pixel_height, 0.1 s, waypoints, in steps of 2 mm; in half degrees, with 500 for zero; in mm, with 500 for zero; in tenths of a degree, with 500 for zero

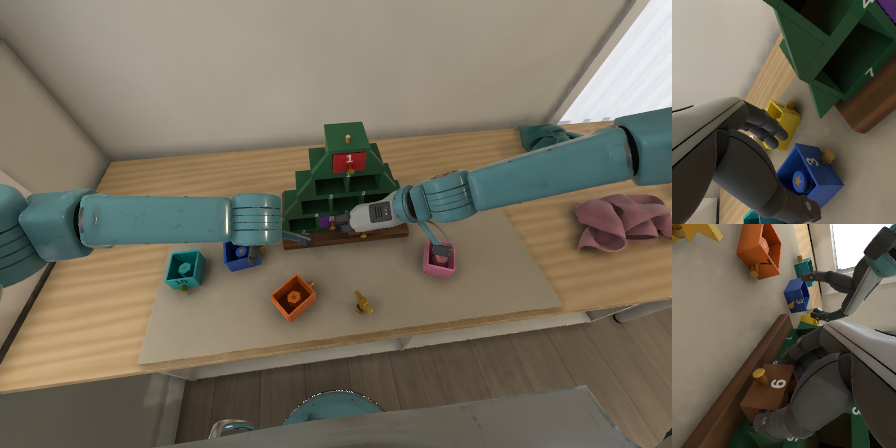R 57 475 347, -8 85 52, -99 -1 -13, 53, tips 15 12 125, 21 80 125, 4 81 125. L -185 481 306, -31 95 -9, 28 0 -96, 76, tips 15 -1 124, 21 -92 126, 4 -92 125. Base. Camera 1312, 0 81 59, 100 0 0

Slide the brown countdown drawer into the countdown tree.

R361222419500500500484t500514499i500492499m500496499 L249240416500500500501t500499500i500500500m500500500 B500500500
